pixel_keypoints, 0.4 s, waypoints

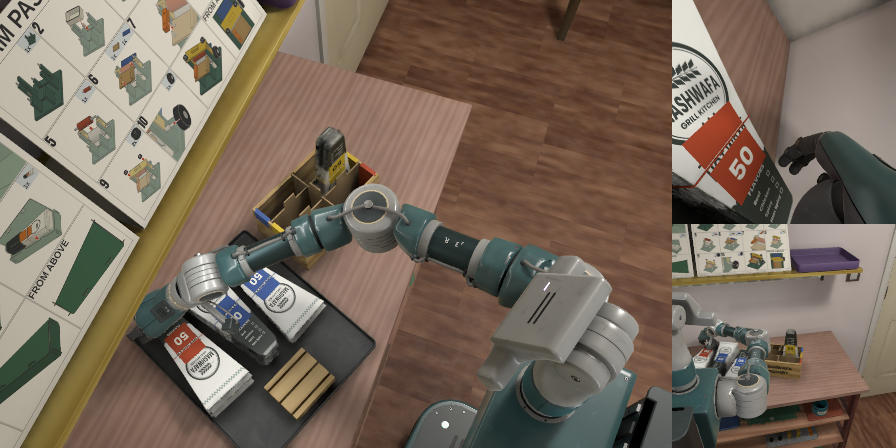R -360 190 1309, -31 8 95, -72 63 -29, 72, tips 15 3 125, 24 91 126, 6 91 126, -10 41 66, -21 39 59. Base. Camera 1317, -4 -45 -89

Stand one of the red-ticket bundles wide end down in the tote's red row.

R328645508339619506308662508t500505500i500495500m500490500r500500500l500500500 B500500500
